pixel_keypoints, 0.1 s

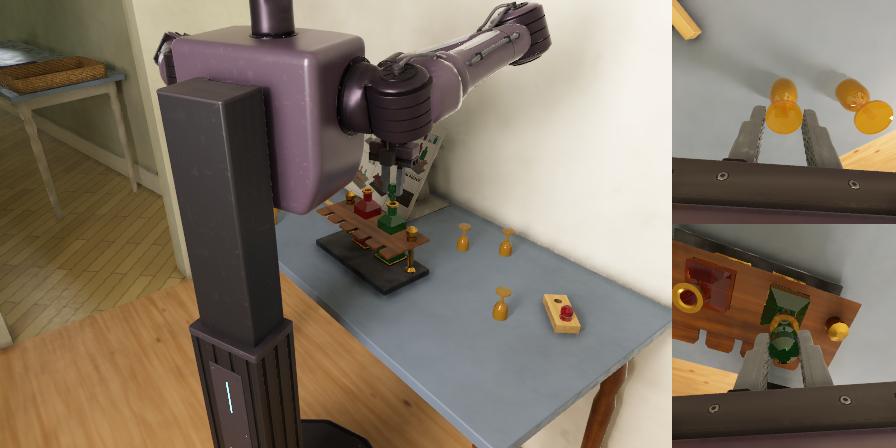R 140 -86 1292, 2 87 49, 85 24 -47, 25. L -198 -109 1641, 3 88 48, -6 48 -87, 33. Base. Camera 780, -3 -87 -49

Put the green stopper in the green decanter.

R557379502552447497559449506 L432392500435449509436444492 B500500500
